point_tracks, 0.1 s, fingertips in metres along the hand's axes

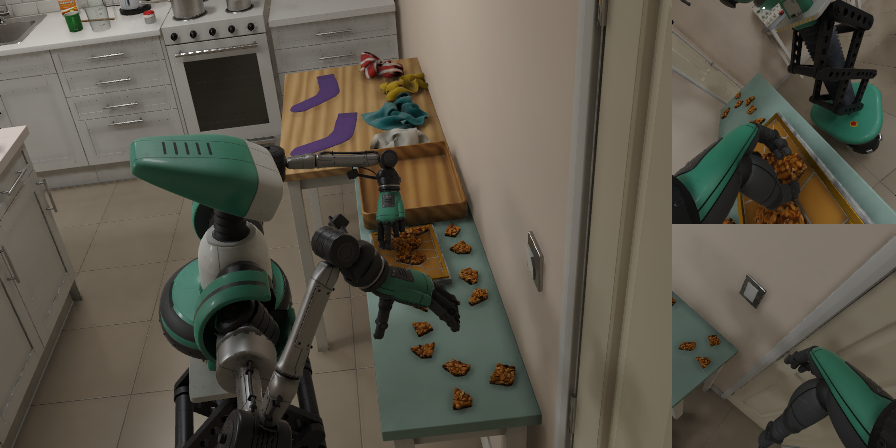R 127 163 1206, 15 83 54, 97 -22 6, 96, tips 15 -12 123, 21 106 124, 4 106 125, -13 107 122, -28 104 102. L 142 46 2052, 13 84 53, 11 -54 83, 37, tips 15 -19 124, 24 -70 125, 7 -73 125, -10 -41 62, -21 -39 56. Base. Camera 1229, -12 -83 -54
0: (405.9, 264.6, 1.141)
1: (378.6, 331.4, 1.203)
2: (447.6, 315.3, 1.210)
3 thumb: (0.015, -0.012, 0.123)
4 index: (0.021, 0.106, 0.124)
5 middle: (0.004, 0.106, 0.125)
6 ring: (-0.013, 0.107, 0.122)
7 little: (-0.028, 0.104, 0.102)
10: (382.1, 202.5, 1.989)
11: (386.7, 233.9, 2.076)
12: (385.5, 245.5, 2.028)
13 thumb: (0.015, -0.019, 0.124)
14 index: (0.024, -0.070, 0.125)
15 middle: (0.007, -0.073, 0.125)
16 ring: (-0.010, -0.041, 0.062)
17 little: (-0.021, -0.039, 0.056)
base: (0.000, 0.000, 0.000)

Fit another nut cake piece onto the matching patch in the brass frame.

0: (405.9, 264.6, 1.141)
1: (378.6, 331.5, 1.203)
2: (447.6, 315.3, 1.210)
10: (382.3, 203.6, 1.992)
11: (386.6, 236.4, 2.073)
12: (385.8, 245.0, 2.037)
13 thumb: (0.015, -0.022, 0.124)
14 index: (0.024, -0.068, 0.125)
15 middle: (0.007, -0.072, 0.125)
